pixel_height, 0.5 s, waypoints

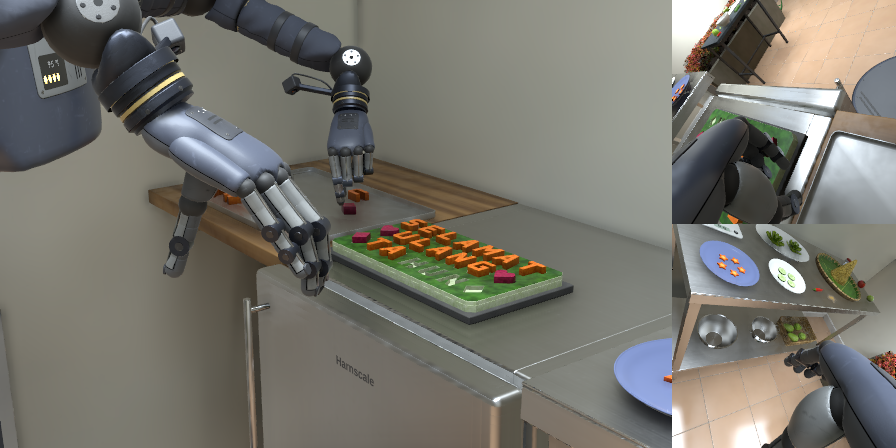R -76 259 713, 0 100 0, 98 0 -21, 96, tips 15 -12 123, 21 106 124, 4 106 125, -13 107 122, -28 104 102. L 2 429 1539, 1 100 0, 6 0 100, 14, tips 15 -27 124, 15 -68 125, 7 -44 72, -10 -41 65, -21 -39 59. Base. Camera 510, 0 30 95, 100 2 0

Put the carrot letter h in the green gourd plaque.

R244266252 L301185055501567501499t500500500i500500500m499500502r500501501l500500500 B500500500
